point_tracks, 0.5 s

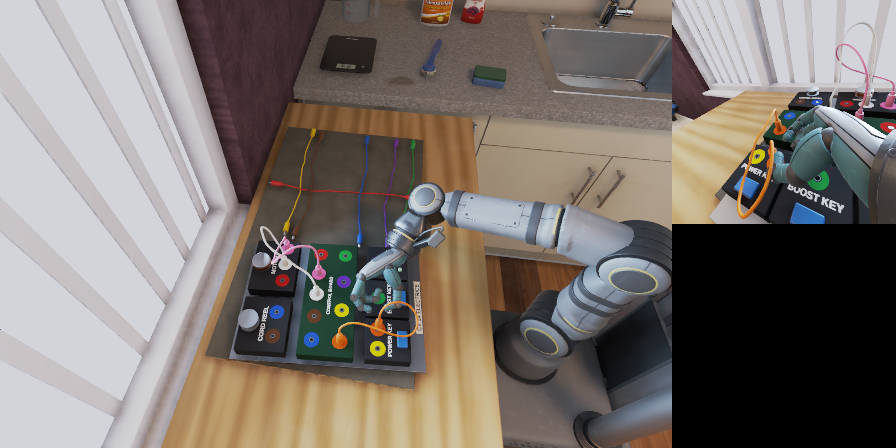R 74 156 693, 5 100 -6, -100 6 2, 10, tips 14 23 91, 14 56 92, 5 36 63. Base. Camera 1623, -1 -61 -79
0: (373.0, 243.8, 0.700)
1: (385.7, 311.7, 0.692)
2: (368.4, 312.6, 0.693)
3: (0.014, 0.023, 0.091)
4: (0.014, 0.056, 0.092)
5: (0.005, 0.036, 0.063)
base: (0.000, 0.000, 0.000)

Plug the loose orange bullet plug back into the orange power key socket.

0: (374.3, 252.0, 0.694)
1: (384.7, 320.7, 0.687)
2: (372.1, 321.4, 0.687)
3: (0.015, 0.025, 0.090)
4: (0.015, 0.052, 0.091)
